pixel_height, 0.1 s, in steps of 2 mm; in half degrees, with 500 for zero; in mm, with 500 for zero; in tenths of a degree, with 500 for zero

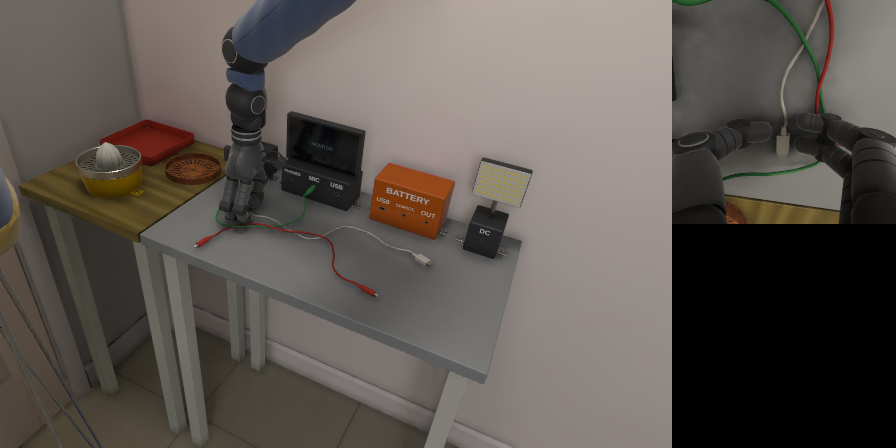R -150 607 902, -1 100 0, -29 0 -96, 26, tips 0 -26 159, 15 24 160, -15 23 160. Base. Camera 1415, 5 57 82, 100 -8 0

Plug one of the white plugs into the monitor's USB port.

R247213401500500500501t500500501i500500500m500501500
